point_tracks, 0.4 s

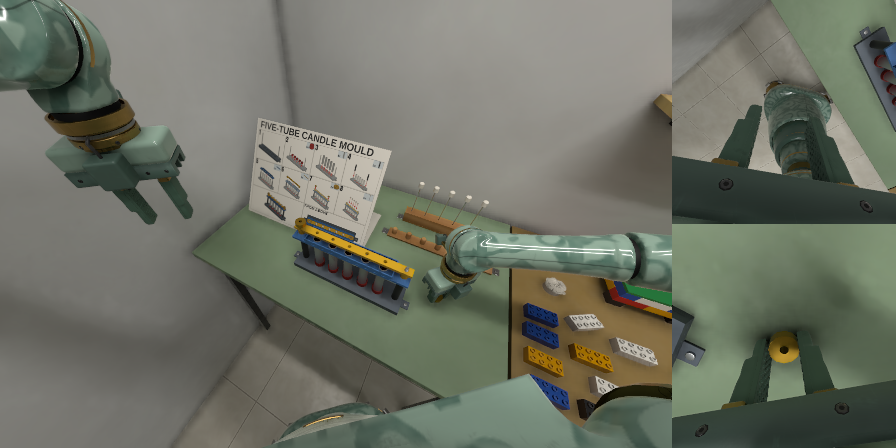R 267 188 589, 2 68 74, 95 -24 20, 26. L -261 -19 346, -1 68 74, 97 -17 17, 42. Base. Camera 1379, 0 -67 -74
0: (453.7, 270.7, 0.500)
1: (429.2, 297.1, 0.584)
2: (444.2, 291.7, 0.593)
10: (109.1, 136.3, 0.257)
11: (187.9, 207.8, 0.351)
12: (143.8, 214.2, 0.341)
base: (0.000, 0.000, 0.000)

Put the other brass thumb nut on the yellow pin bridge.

0: (462.3, 258.2, 0.464)
1: (436.4, 287.7, 0.549)
2: (448.9, 283.4, 0.556)
10: (205.7, 153.1, 0.333)
11: (249.4, 207.7, 0.427)
12: (215.3, 213.4, 0.417)
